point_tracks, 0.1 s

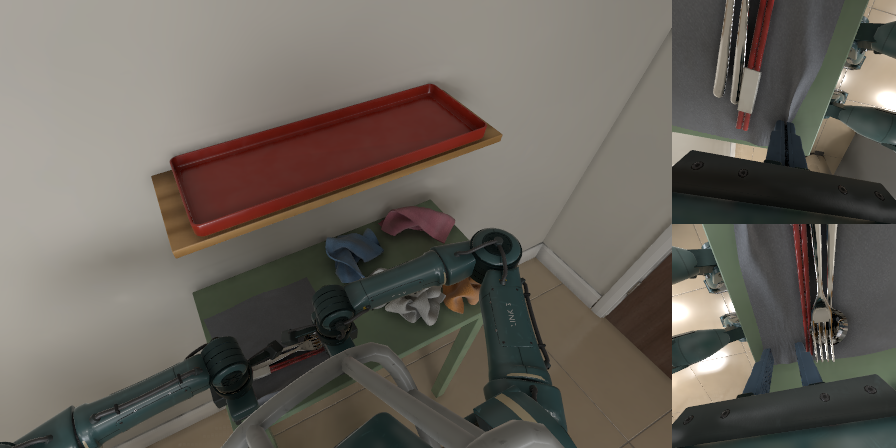R -3 282 832, 1 67 74, -45 -66 60, 31. L -177 359 784, 1 67 74, 44 66 -60, 2. Base. Camera 836, -1 -67 -75
0: (332.6, 329.6, 0.743)
1: (339.1, 366.6, 0.817)
2: (328.4, 345.8, 0.848)
10: (234.3, 380.5, 0.695)
11: (248.2, 407.9, 0.778)
12: (244.9, 397.6, 0.791)
base: (0.000, 0.000, 0.000)

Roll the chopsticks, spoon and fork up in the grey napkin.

0: (332.7, 331.2, 0.748)
1: (339.1, 367.8, 0.822)
2: (328.5, 347.0, 0.852)
10: (234.4, 380.8, 0.696)
11: (248.3, 408.4, 0.778)
12: (244.7, 397.5, 0.792)
